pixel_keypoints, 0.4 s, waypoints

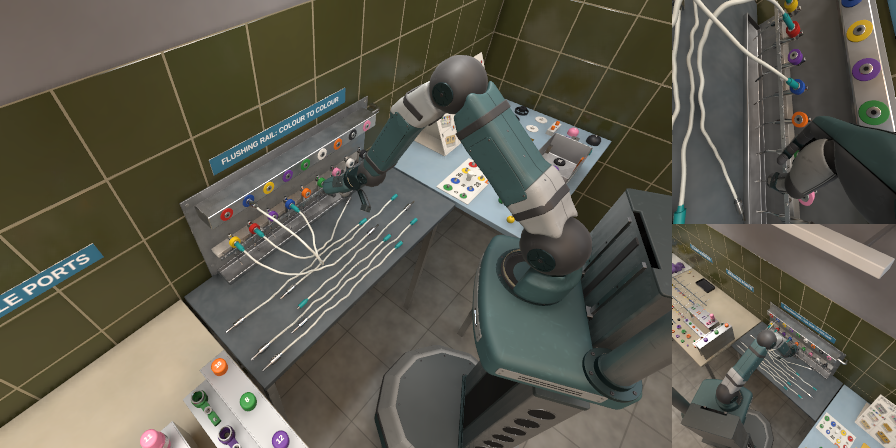R 8 -94 1184, 13 19 97, -98 -11 15, 7, tips 15 31 125, 16 62 125, 7 44 74. Base. Camera 983, 1 -66 -75

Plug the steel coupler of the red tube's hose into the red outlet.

R507437605515458591508455593t500499500i499500500m500500500 B500500500
